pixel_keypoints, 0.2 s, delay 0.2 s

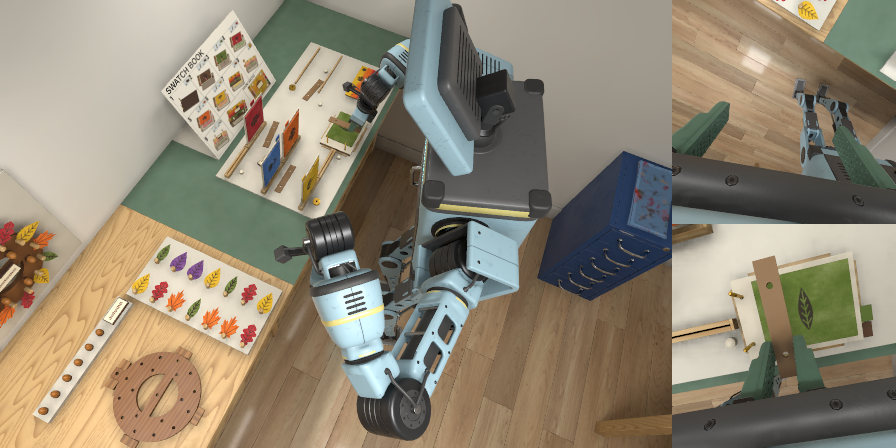R 60 -342 1549, -30 33 90, 41 -80 43, 21. L -22 112 942, -6 45 89, 16 -88 45, 110. Base. Camera 2120, 6 -45 -89

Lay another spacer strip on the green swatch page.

R529326502516357505518352499 L491545500 B500500500
